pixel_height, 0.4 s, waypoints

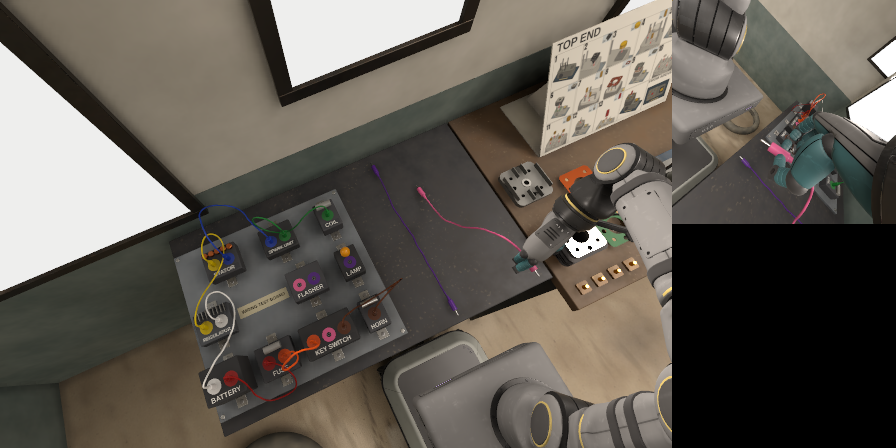R 301 654 167, 1 100 -10, -85 -5 -53, 2, tips 15 28 90, 15 47 91, 5 38 53. Base. Camera 901, -6 93 36, 100 6 0

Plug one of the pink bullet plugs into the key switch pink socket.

R543252316507497507499t501508497i501493497m500500500 B500500500
